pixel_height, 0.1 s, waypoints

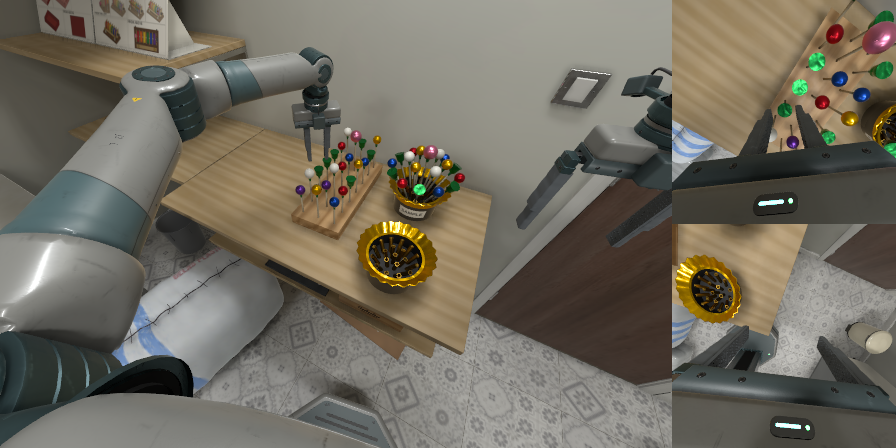R 394 318 272, 0 100 0, 96 0 -28, 128. L -60 450 699, -3 99 10, 97 1 24, 43. Base. Camera 644, 0 75 67, 100 0 0

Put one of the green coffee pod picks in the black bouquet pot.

R568227326500500500500 L317159176 B500500500
